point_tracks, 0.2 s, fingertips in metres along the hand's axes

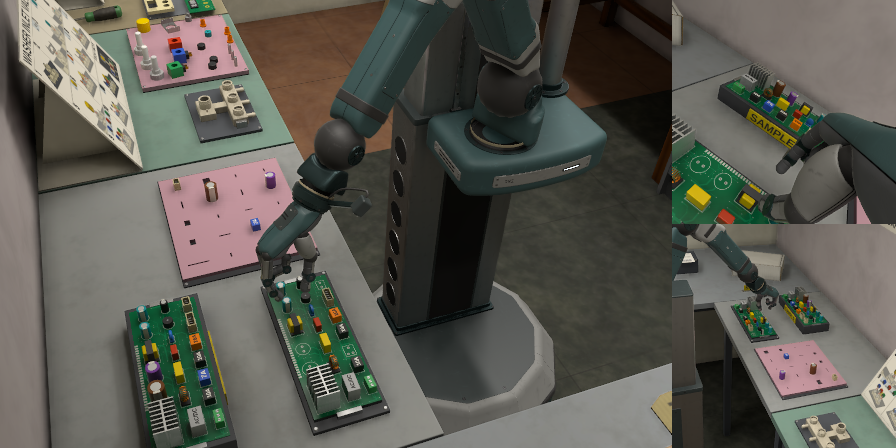R -70 101 1106, 11 87 48, -92 27 -28, 16, tips 15 25 124, 16 68 125, 6 44 68. Base. Camera 909, 0 -74 -67
0: (278.2, 220.4, 1.048)
1: (301.0, 284.5, 1.110)
2: (279.1, 291.5, 1.101)
3 thumb: (0.015, 0.025, 0.124)
4 index: (0.016, 0.068, 0.125)
5 middle: (0.006, 0.044, 0.068)
base: (0.000, 0.000, 0.000)

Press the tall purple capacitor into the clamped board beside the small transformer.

0: (273.3, 212.9, 1.041)
1: (297.5, 265.0, 1.126)
2: (276.8, 276.1, 1.113)
4 index: (0.016, 0.069, 0.125)
5 middle: (0.006, 0.044, 0.073)
